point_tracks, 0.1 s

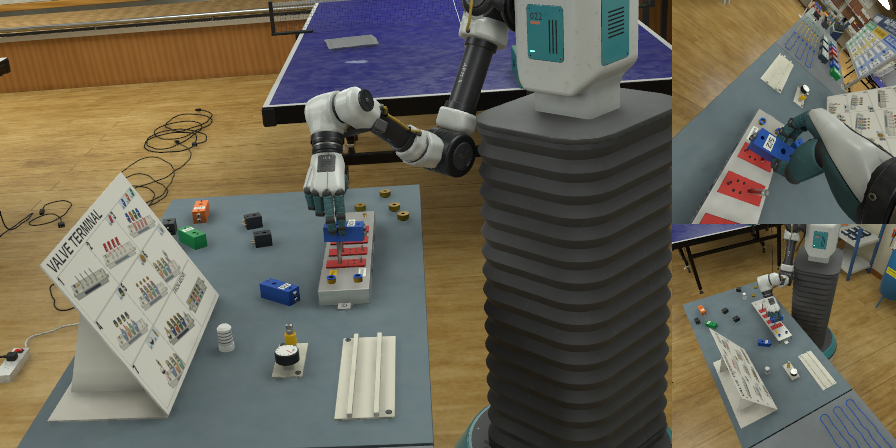R 4 3 1867, 9 93 35, -11 36 -93, 24, tips 16 27 124, 24 66 126, 7 66 125, -10 43 56, -22 41 51. Base. Camera 795, -9 -93 -36
0: (331.6, 164.6, 1.824)
1: (338.1, 220.2, 1.887)
2: (335.8, 228.5, 1.846)
3: (0.016, 0.027, 0.124)
4: (0.024, 0.066, 0.126)
5: (0.007, 0.066, 0.125)
6: (-0.010, 0.043, 0.056)
7: (-0.022, 0.041, 0.051)
base: (0.000, 0.000, 0.000)

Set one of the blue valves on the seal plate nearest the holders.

0: (331.9, 170.0, 1.828)
1: (338.0, 226.8, 1.884)
2: (336.5, 232.3, 1.857)
3: (0.019, 0.061, 0.110)
4: (0.021, 0.047, 0.120)
5: (0.005, 0.048, 0.118)
7: (-0.021, 0.041, 0.051)
